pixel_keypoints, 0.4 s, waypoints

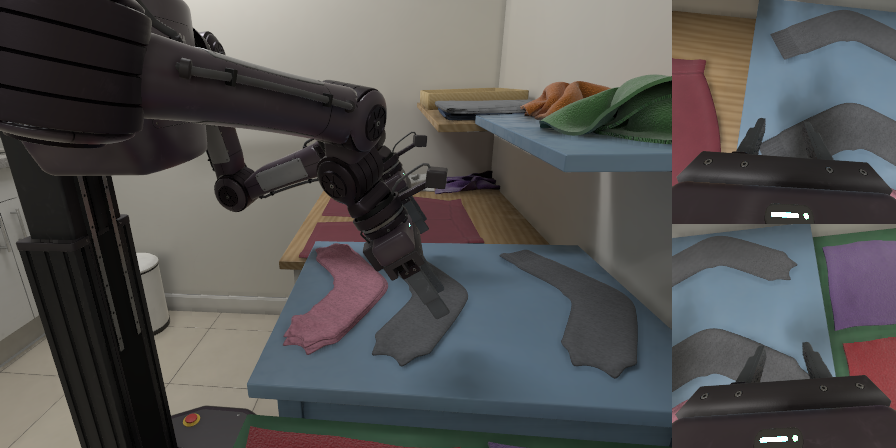R 137 99 555, 57 80 20, -14 33 -93, 52. L 178 -5 851, 57 80 20, -14 33 -93, 52. Base. Camera 510, -4 -94 -33

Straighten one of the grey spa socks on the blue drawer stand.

R658547516704618504723661504 L621458486663531478655512480
